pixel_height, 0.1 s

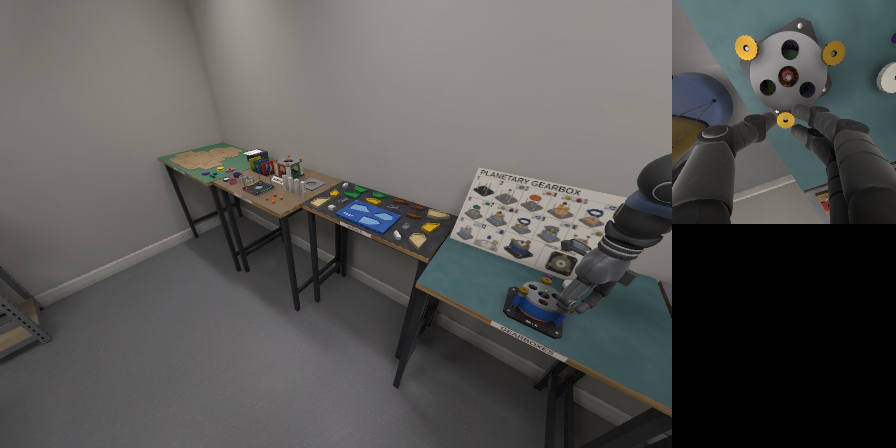R 597 517 393, -1 100 -1, 93 1 36, 19, tips 0 -21 177, 15 20 178, -15 21 178. Base. Camera 615, 0 56 83, 100 1 0

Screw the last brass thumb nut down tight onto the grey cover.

R569304097500508500494t500502500i500497500m500496500 B500500500
